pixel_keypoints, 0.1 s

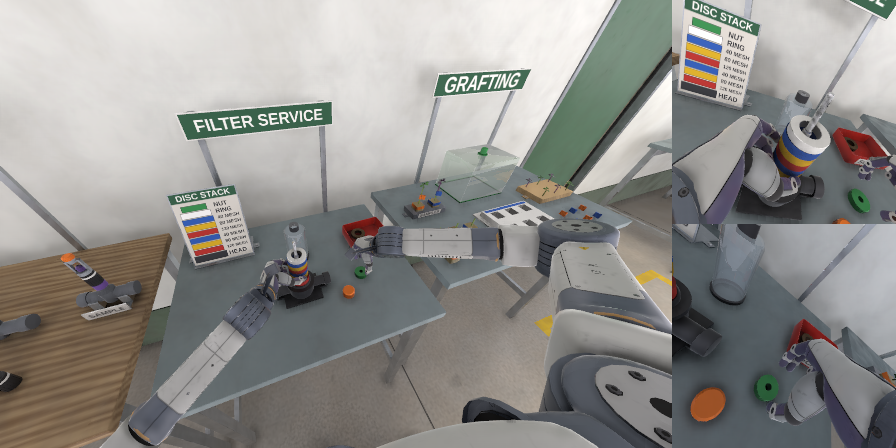R 90 131 753, 0 76 66, -33 -62 71, 56, tips 15 11 124, 23 82 125, 6 82 125, -10 40 66, -22 39 60. L -118 141 668, 63 10 77, 63 51 -58, 29, tips 15 -14 124, 16 -77 126, 5 -40 64, -10 -42 57, -22 -41 51. Base. Camera 649, 0 -76 -65

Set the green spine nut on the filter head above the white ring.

R529519500531572495520543504t500499500i500500500m500500500r500500501l500500501 L425578515463578520458567506t502477495i502524495m500500500r500500500l500500500 B500500500
